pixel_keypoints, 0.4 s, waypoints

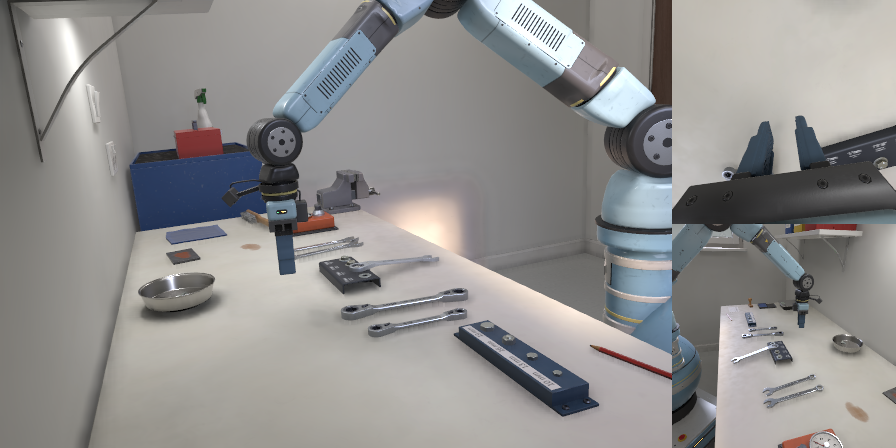R -90 73 976, 8 97 23, -13 -22 97, 30. Camera 372, -9 -97 -22

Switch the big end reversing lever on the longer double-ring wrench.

R518470454532575458515567452
